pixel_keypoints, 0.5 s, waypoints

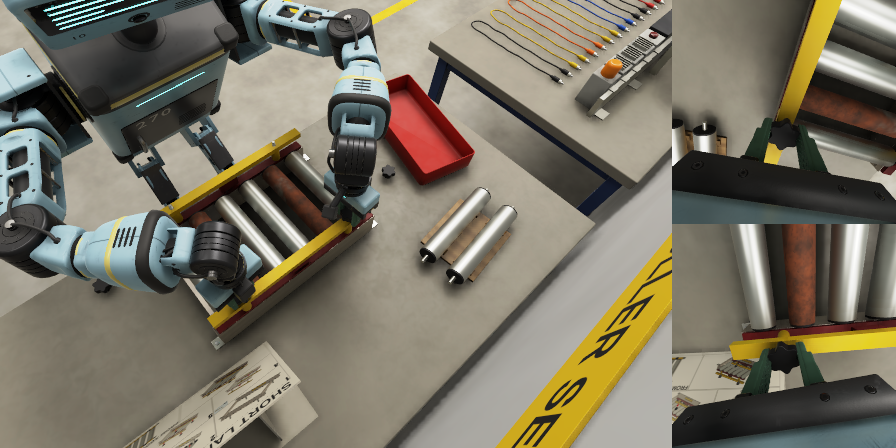R -188 142 793, -3 49 87, 66 -65 38, 33. L 28 -20 890, -3 48 88, -72 -62 32, 33. Base. Camera 1716, 3 -49 -87

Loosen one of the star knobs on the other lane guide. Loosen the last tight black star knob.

R392571498408620500401591498 L515437501503488485520479515 B500500500
